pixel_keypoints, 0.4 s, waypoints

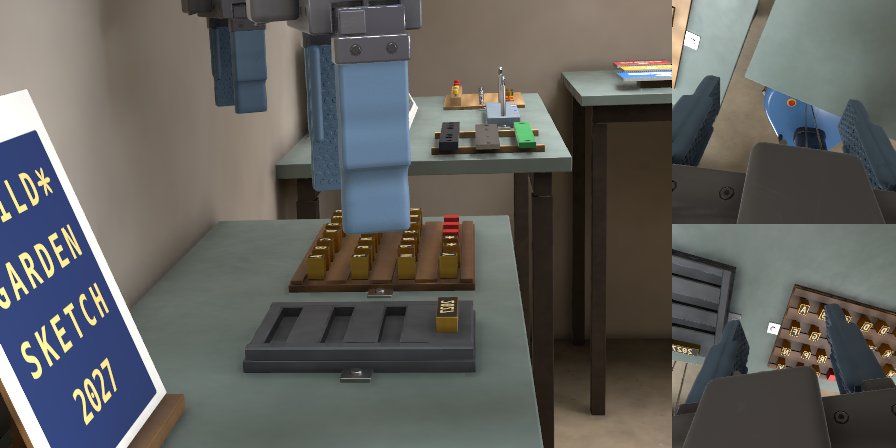R -90 -119 1034, 4 97 22, -35 -19 92, 61. L 9 -19 529, 5 97 22, -14 -21 97, 94. Base. Camera 1125, -5 -97 -22

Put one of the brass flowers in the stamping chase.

R463144523486335541457330504 L507098500 B500500500
